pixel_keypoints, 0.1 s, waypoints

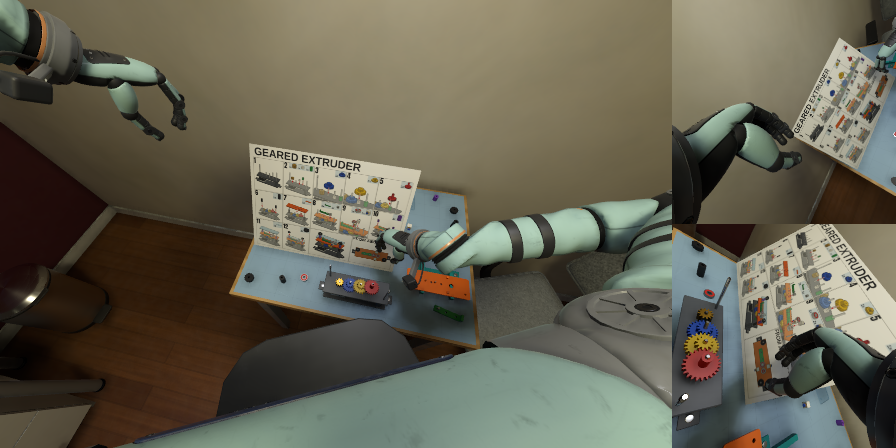R 129 75 611, -2 53 85, -57 -70 43, 28, tips 12 19 105, 20 60 105, 6 60 106. L -255 -147 370, -1 52 85, -59 69 -43, 20, tips 13 -23 105, 20 -56 105, 5 -56 105. Base. Head -13 54. Camera 678, 1 -53 -85

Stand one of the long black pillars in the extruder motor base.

R584514513576563507563536516t500500500i500500500m500500500 L269214499319365497344343502t500500500i500500500m500500500 B500500500 E500499
